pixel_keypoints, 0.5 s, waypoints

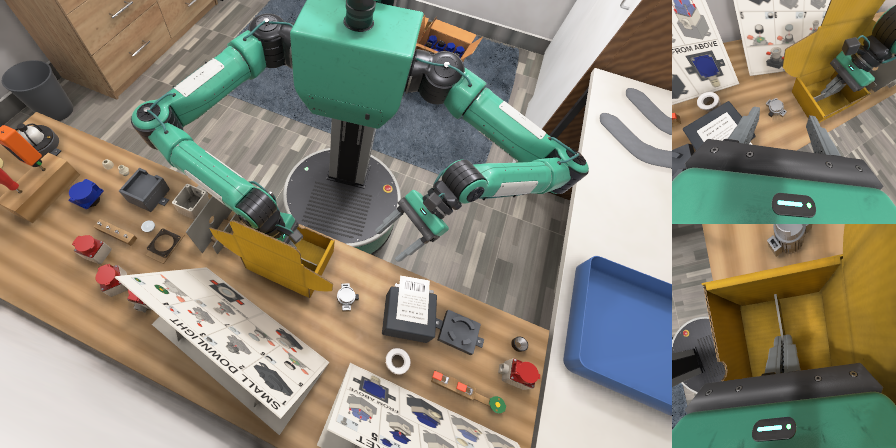R -114 85 987, 32 58 75, -41 80 -44, 2. L 126 43 840, -69 64 34, -52 -76 39, 70. Base. Camera 964, 5 -47 -88

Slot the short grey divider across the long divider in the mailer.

R437509501460536505453555497 L594476500 B500500500
